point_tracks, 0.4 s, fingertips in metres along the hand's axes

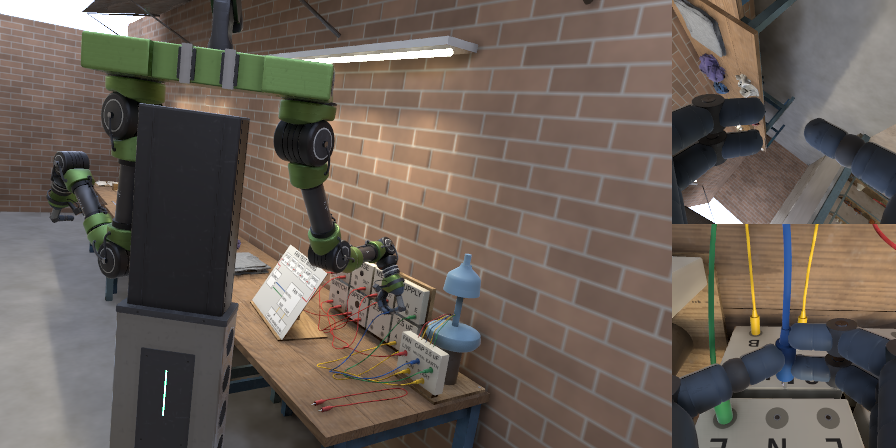R 192 324 1801, -7 97 25, -63 -23 74, 2, tips 0 -8 125, 12 11 130, -12 11 131. L -835 -26 1635, -5 50 86, -77 53 -35, 24, tips 0 21 130, 12 -20 131, -12 -20 130. Base. Camera 808, 13 -97 -19
0: (392.1, 282.0, 1.772)
1: (391.0, 314.6, 1.793)
2: (386.6, 312.4, 1.809)
3 thumb: (0.000, -0.008, 0.125)
4 index: (0.012, 0.011, 0.130)
5 middle: (-0.012, 0.011, 0.131)
10: (62.2, 194.7, 1.531)
11: (71.1, 218.7, 1.627)
12: (84.1, 211.6, 1.643)
13 thumb: (0.000, 0.021, 0.130)
14 index: (0.012, -0.020, 0.131)
15 middle: (-0.012, -0.020, 0.130)
base: (0.000, 0.000, 0.000)

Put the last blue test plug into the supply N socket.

0: (394.9, 283.3, 1.774)
1: (394.8, 315.6, 1.796)
2: (390.8, 313.7, 1.811)
3 thumb: (0.000, 0.006, 0.117)
4 index: (0.012, -0.003, 0.122)
5 middle: (-0.012, -0.004, 0.122)
10: (62.1, 194.8, 1.531)
11: (71.0, 218.8, 1.627)
12: (84.1, 211.6, 1.643)
13 thumb: (0.000, 0.021, 0.129)
